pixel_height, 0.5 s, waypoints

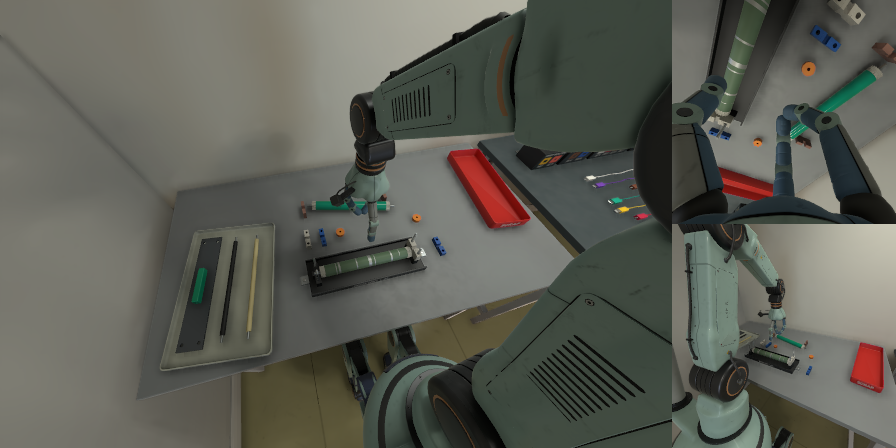R 65 450 341, -1 100 0, -23 0 97, 45, tips 0 -76 146, 7 3 146, -7 3 146. Base. Head -14 56. Camera 591, 0 83 56, 100 0 0

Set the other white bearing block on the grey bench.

R409217139500499499497t500500500i498500499m502500499 B500500500
